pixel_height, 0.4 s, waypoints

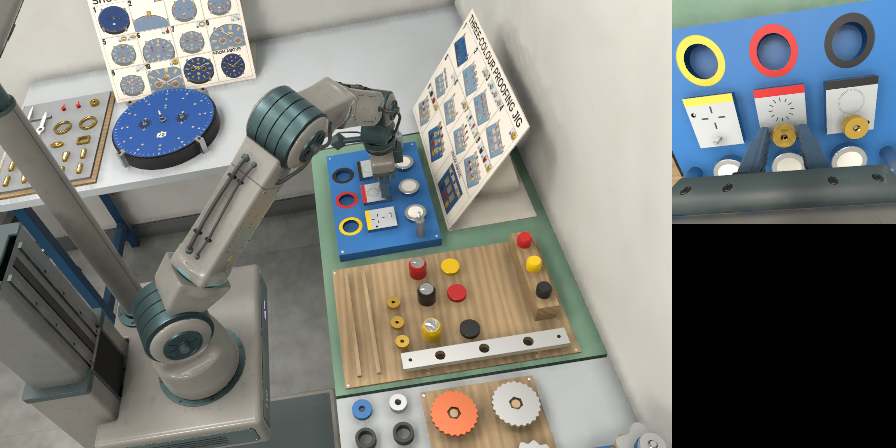R -33 992 955, 0 100 1, -6 -1 100, 33. Base. Camera 1037, -11 75 65, 99 14 0

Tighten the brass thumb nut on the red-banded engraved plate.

R383184045500539500467 B500500500
